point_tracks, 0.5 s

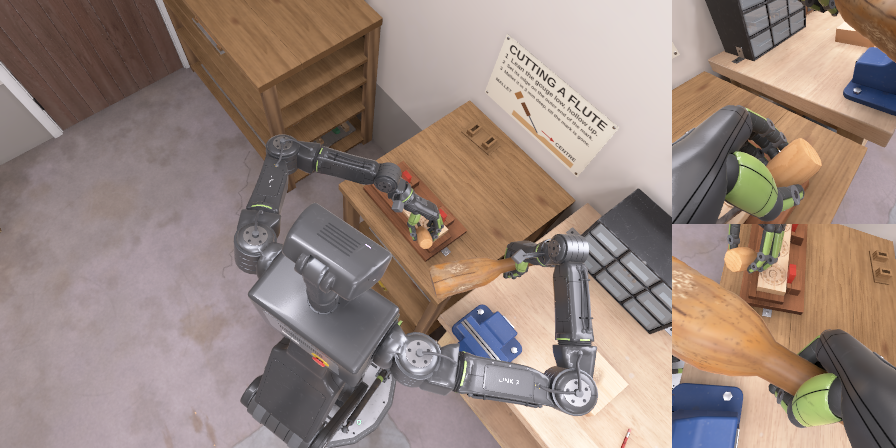R 451 132 1262, -9 74 66, -23 -66 71, 0, tips 15 49 120, 22 51 125, 4 43 122, -13 47 122, -27 48 108. L 255 37 1411, 6 80 59, -100 4 5, 32, tips 14 -22 124, 20 -71 125, 4 -69 125, -13 -65 121, -28 -67 109. Base. Camera 2278, -2 -42 -91
0: (524.9, 240.8, 1.183)
1: (510.6, 276.9, 1.255)
2: (506.9, 271.2, 1.269)
3: (0.015, 0.049, 0.120)
4: (0.022, 0.051, 0.125)
5: (0.004, 0.043, 0.122)
6: (-0.013, 0.047, 0.122)
7: (-0.027, 0.048, 0.108)
10: (425.1, 201.2, 1.340)
11: (414.0, 235.9, 1.412)
12: (432.2, 235.2, 1.410)
13: (0.014, -0.022, 0.124)
14: (0.020, -0.071, 0.125)
15: (0.004, -0.069, 0.125)
16: (-0.013, -0.065, 0.121)
17: (-0.028, -0.067, 0.109)
base: (0.000, 0.000, 0.000)

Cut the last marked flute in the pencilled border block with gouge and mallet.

0: (526.1, 241.1, 1.180)
1: (510.9, 277.2, 1.253)
2: (507.1, 271.5, 1.267)
3: (0.025, 0.084, 0.095)
4: (0.018, 0.018, 0.106)
5: (0.006, 0.035, 0.117)
7: (-0.027, 0.048, 0.109)
10: (425.4, 202.5, 1.336)
11: (416.8, 237.1, 1.408)
12: (429.7, 236.7, 1.406)
13: (0.019, -0.060, 0.111)
14: (0.020, -0.050, 0.119)
15: (0.004, -0.059, 0.122)
16: (-0.012, -0.062, 0.121)
17: (-0.028, -0.068, 0.109)
